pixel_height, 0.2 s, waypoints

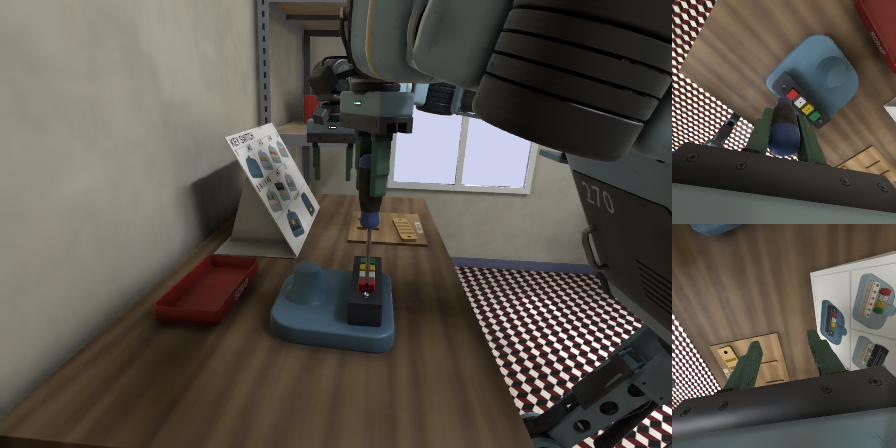R -2 182 905, 1 100 0, -100 1 9, 58. L 51 122 547, 1 100 0, -42 0 91, 29. Base. Camera 364, 1 31 95, 100 -2 0

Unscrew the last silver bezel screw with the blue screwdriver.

R332174183500500501500 L370183243501608500471 B500500500
